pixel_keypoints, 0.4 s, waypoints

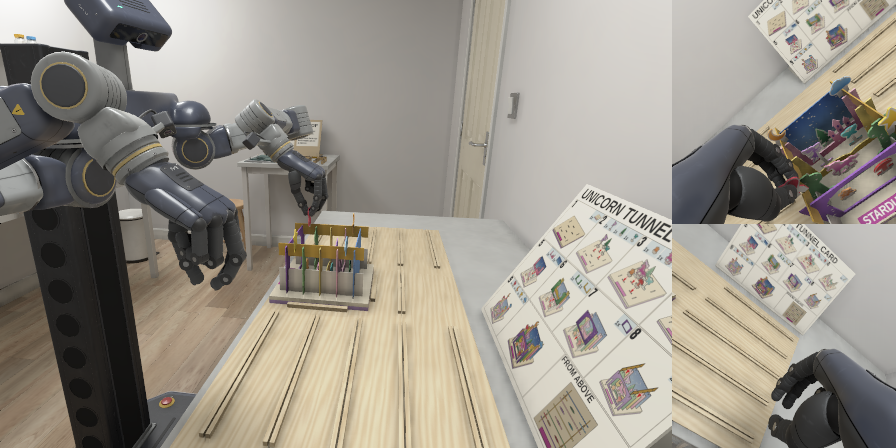R -153 61 479, -1 95 30, 99 5 -13, 13, tips 15 33 124, 24 61 125, 6 61 125, -10 40 66, -21 39 59. L -61 -33 917, 6 95 29, -98 0 21, 0, tips 15 -40 124, 24 -53 125, 6 -52 125, -10 -43 56, -22 -42 51. Base. Camera 1197, 1 -96 -29

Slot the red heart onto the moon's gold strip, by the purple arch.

R363427500357572501387575499t500500500m500499500r500500500l500500500 L468404502t500490497i499505498m500506497r500501500l501500500
